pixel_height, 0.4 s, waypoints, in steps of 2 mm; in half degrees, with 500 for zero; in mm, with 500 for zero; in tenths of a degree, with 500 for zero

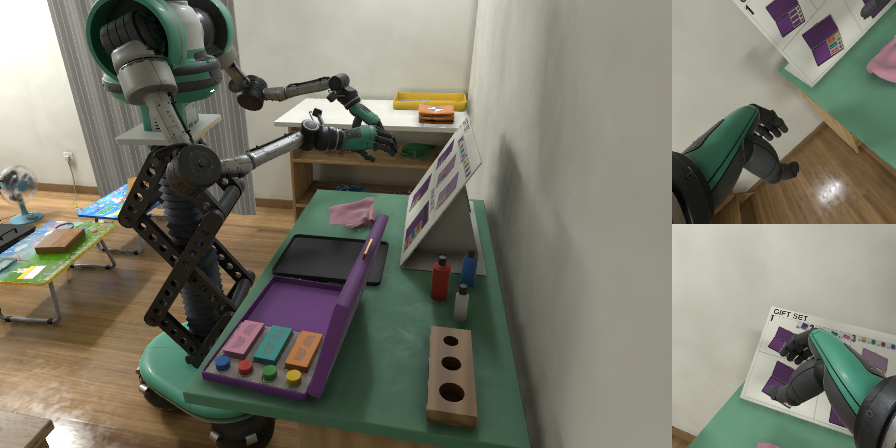R 119 380 1210, 59 70 40, 80 -57 -19, 50, tips 15 14 125, 21 80 125, 4 79 125, -12 80 122, -28 82 109. L 93 433 1453, -1 100 1, -92 -2 40, 51, tips 14 -13 124, 21 -79 126, 4 -79 125, -12 -80 121, -27 -82 109. Base. Camera 1358, -1 45 90, 100 2 0

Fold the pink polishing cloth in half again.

R362185449467508546501t500500500m500500500r500500500l500500500 L365144463500500500501t500500501i500500500m500500501r500500500l500500500 B500500500
